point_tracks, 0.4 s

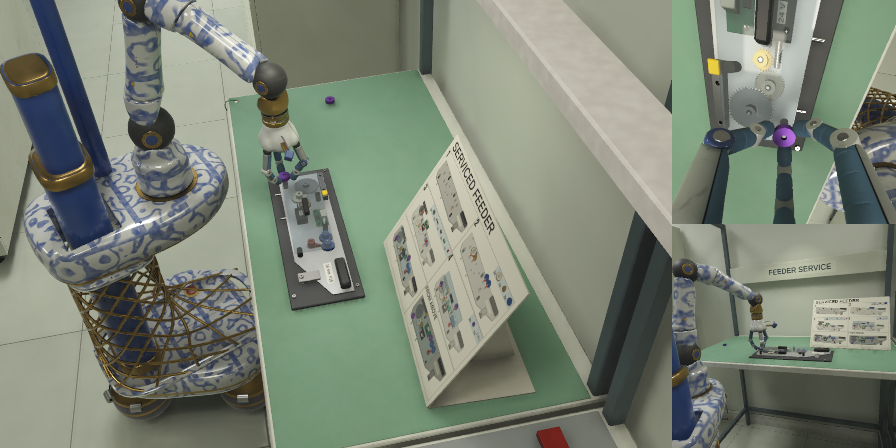R -121 -116 1691, 7 73 67, -98 -8 19, 25, tips 0 -21 146, 18 9 146, -17 11 146. Base. Camera 1093, -7 -74 -67
0: (276.6, 130.7, 1.610)
1: (292.4, 173.7, 1.687)
2: (273.7, 172.5, 1.696)
3: (0.000, -0.021, 0.146)
4: (0.018, 0.009, 0.146)
5: (-0.017, 0.011, 0.146)
base: (0.000, 0.000, 0.000)

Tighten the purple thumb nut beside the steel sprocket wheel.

0: (276.7, 130.8, 1.611)
1: (295.0, 173.3, 1.688)
2: (271.2, 173.0, 1.695)
3: (0.000, -0.026, 0.146)
4: (0.023, 0.014, 0.146)
5: (-0.023, 0.014, 0.147)
